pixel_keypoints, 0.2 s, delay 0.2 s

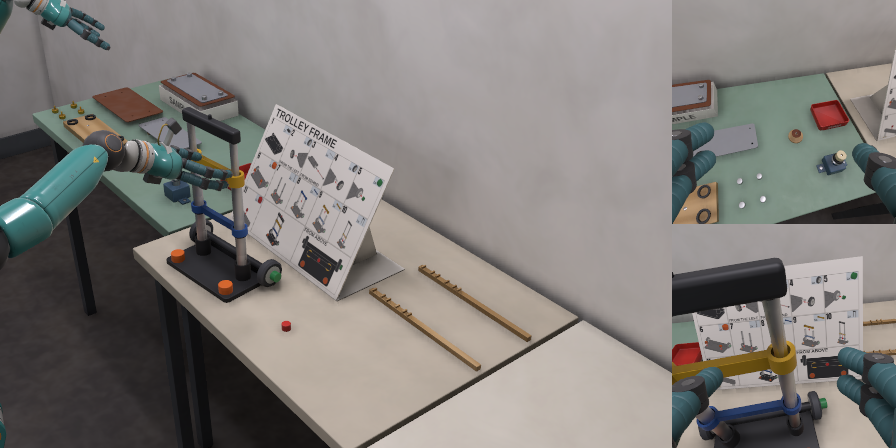R -246 -109 1661, 68 8 73, 62 46 -63, 87, tips 0 -56 146, 12 49 147, -12 49 147. L -571 -452 2068, 73 39 56, 36 48 -80, 105, tips 0 62 146, 12 -60 146, -12 -60 146. Base. Camera 1823, -1 -86 -52

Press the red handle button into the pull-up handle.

R340392481374417479394445488t500513500i500481500m500481500 L220181500269233499261208501t500501500i500501500m500501500 B500500500
